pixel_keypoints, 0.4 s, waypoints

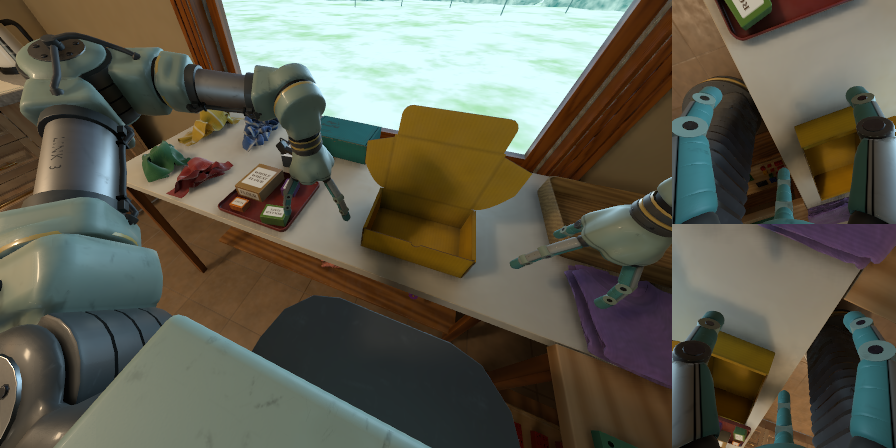R 427 76 427, -2 55 83, -52 71 -48, 142, tips 0 -80 148, 69 40 147, -69 40 148. L -39 -59 546, 10 59 80, 19 -80 56, 142, tips 0 82 147, 71 -41 146, -71 -41 147. Base. Head 23 49. Camera 521, 0 -66 -75

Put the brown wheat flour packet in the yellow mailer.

R791509500t500498499i502501499m498501499 L463390538481421525464486536t500493502i490506504m509506503 B500500500 E500500
